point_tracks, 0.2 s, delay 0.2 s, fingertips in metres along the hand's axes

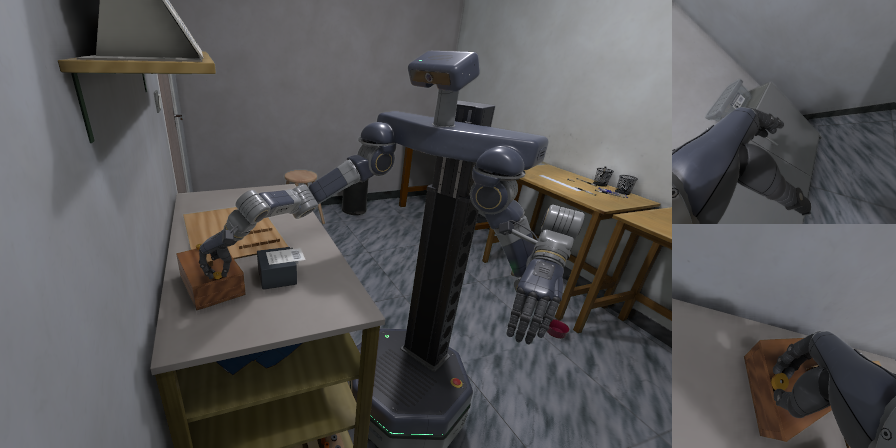R -334 138 1020, -3 90 43, -99 -9 12, 17, tips 10 30 124, 25 61 125, 6 65 125, -10 43 56, -22 42 51. L 386 206 766, -15 95 28, 57 -15 81, 96, tips 15 12 123, 21 -106 124, 4 -106 125, -13 -107 122, -28 -104 102. Base. Camera 680, 3 -90 -44
0: (211.4, 234.3, 0.968)
1: (222.6, 272.9, 1.018)
2: (210.0, 271.4, 1.023)
3 thumb: (0.010, 0.030, 0.124)
4 index: (0.025, 0.061, 0.125)
5 middle: (0.006, 0.065, 0.125)
6 ring: (-0.010, 0.043, 0.056)
7 little: (-0.022, 0.042, 0.051)
10: (535.1, 268.8, 0.732)
11: (522.0, 311.3, 0.813)
12: (513.2, 331.5, 0.719)
13 thumb: (0.015, 0.012, 0.123)
14 index: (0.021, -0.106, 0.124)
15 middle: (0.004, -0.106, 0.125)
16 ring: (-0.013, -0.107, 0.122)
17 little: (-0.028, -0.104, 0.102)
base: (0.000, 0.000, 0.000)

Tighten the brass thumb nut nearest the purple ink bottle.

0: (211.6, 234.0, 0.969)
1: (225.2, 272.9, 1.018)
2: (207.8, 270.9, 1.024)
3 thumb: (0.014, 0.023, 0.124)
4 index: (0.024, 0.070, 0.125)
5 middle: (0.006, 0.070, 0.125)
6 ring: (-0.010, 0.040, 0.059)
7 little: (-0.021, 0.039, 0.054)
10: (535.0, 268.7, 0.732)
11: (522.0, 311.2, 0.813)
12: (513.2, 331.5, 0.719)
